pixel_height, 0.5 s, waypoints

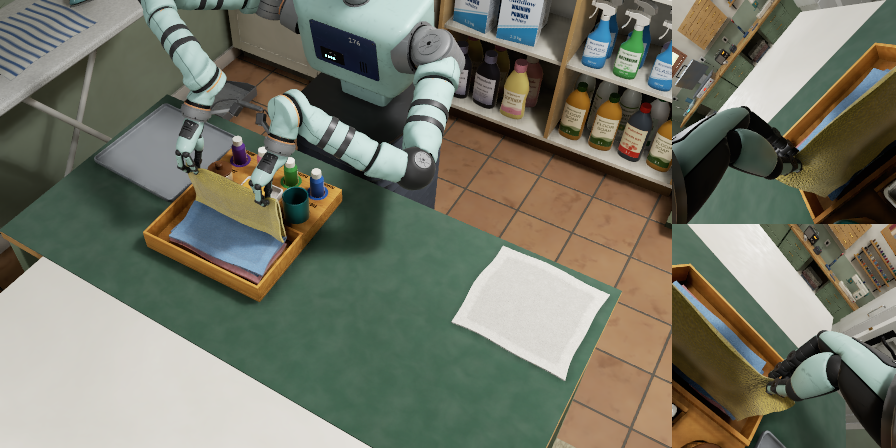R -335 1172 1229, 0 100 0, -51 0 -86, 0, tips 13 31 106, 19 43 106, 4 42 105. L -172 1172 1132, 0 100 0, 51 0 86, 1, tips 13 -29 106, 18 -42 105, 5 -43 105. Base. Camera 1333, -1 74 67, 100 2 0

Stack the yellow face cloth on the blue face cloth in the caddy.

R179207093500501500500t503530486i496482491m500492495 L249239093500501499499t503471487i498518492m499507496 B500500500
